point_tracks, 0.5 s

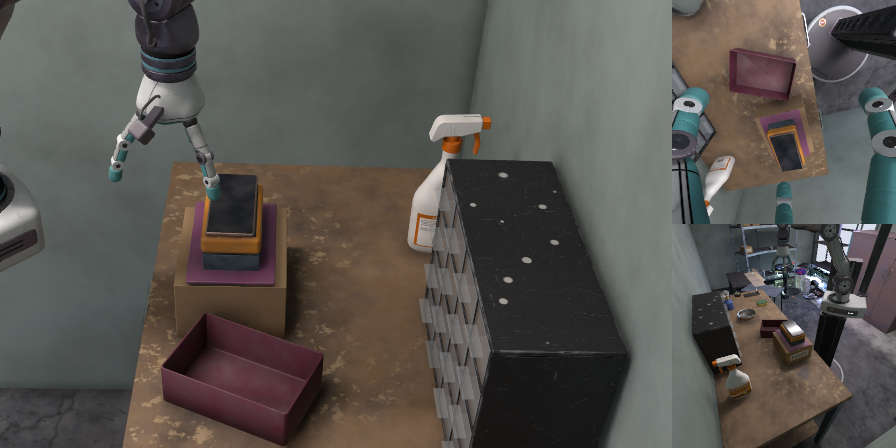R -191 -69 1118, -6 79 61, -73 -45 51, 119, tips 0 -69 123, 59 34 123, -59 34 123. Camera 1056, 6 -79 -61
0: (168.8, 74.7, 1.046)
1: (212.8, 190.0, 1.083)
2: (136.9, 141.1, 1.154)
3: (0.000, -0.069, 0.123)
4: (0.059, 0.034, 0.123)
5: (-0.059, 0.034, 0.123)

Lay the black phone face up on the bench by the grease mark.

0: (177.9, 76.6, 1.076)
1: (212.6, 187.0, 1.115)
2: (153.3, 142.5, 1.183)
3: (0.000, -0.059, 0.125)
4: (0.051, 0.029, 0.126)
5: (-0.051, 0.029, 0.126)
